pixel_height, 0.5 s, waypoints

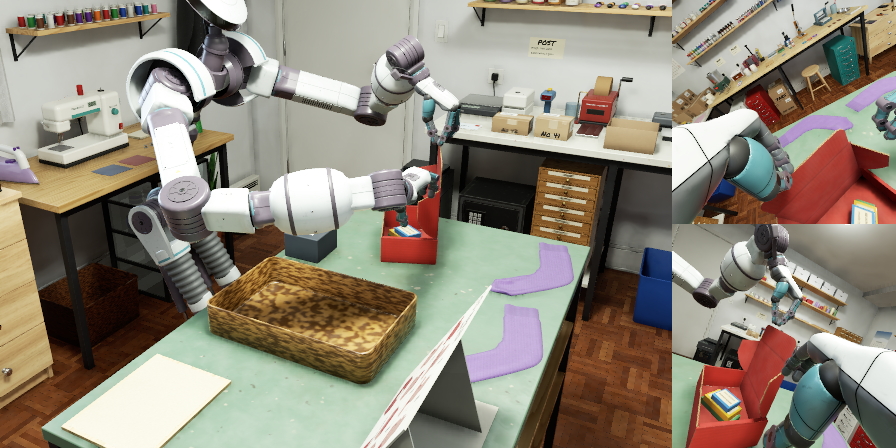R 203 630 1523, 19 83 52, 57 -53 63, 86, tips 22 5 153, 30 110 155, 6 111 154. L 291 520 1750, -1 100 0, -94 0 35, 0, tips 21 -50 152, 30 -64 155, 6 -63 154. Base. Camera 843, 0 41 91, 100 0 0

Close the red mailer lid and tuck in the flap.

R435203223522486485501t500500500i500500500m500500501 L438137324500500500501t501497499i500503499m500501500 B500500500
